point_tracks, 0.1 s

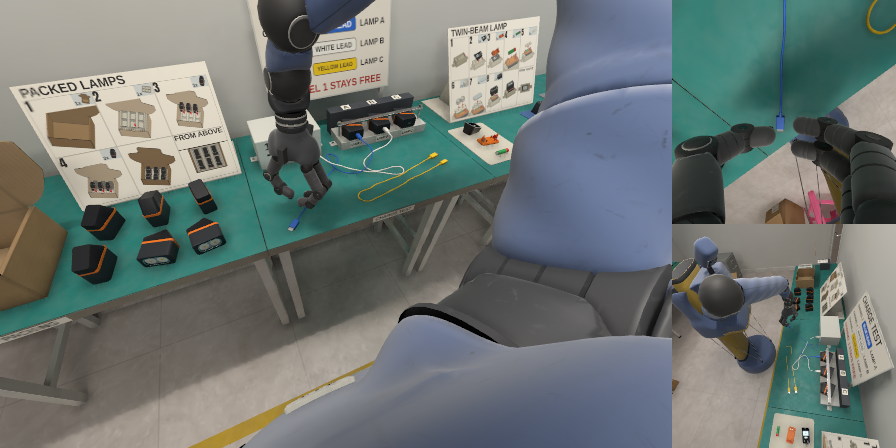R -92 -60 624, -4 72 70, 92 30 -26, 19, tips 0 -21 158, 15 19 160, -15 20 160. Base. Camera 517, 0 -64 -77
0: (293.0, 152.6, 0.540)
1: (289.7, 195.6, 0.629)
2: (303.8, 200.1, 0.619)
3: (0.000, -0.021, 0.158)
4: (0.015, 0.019, 0.160)
5: (-0.015, 0.020, 0.160)
base: (0.000, 0.000, 0.000)

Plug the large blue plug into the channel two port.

0: (287.8, 156.5, 0.539)
1: (284.9, 200.2, 0.625)
2: (300.0, 203.6, 0.618)
3: (0.000, -0.022, 0.159)
4: (0.015, 0.020, 0.160)
